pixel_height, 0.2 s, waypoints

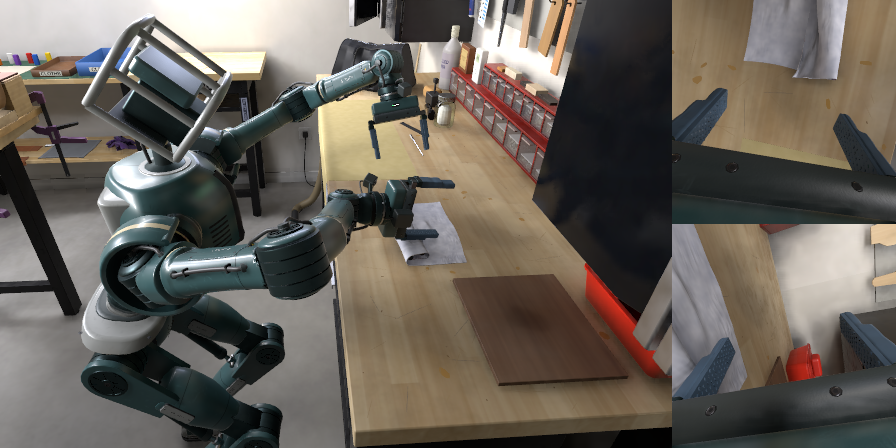R 214 478 788, 97 15 22, 15 -99 1, 109. L 163 448 1026, 19 89 -41, -98 18 -6, 110. Base. Camera 564, 0 55 84, 100 0 0

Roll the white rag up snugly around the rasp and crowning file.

R439210083500500500501 L401149116 B500500500
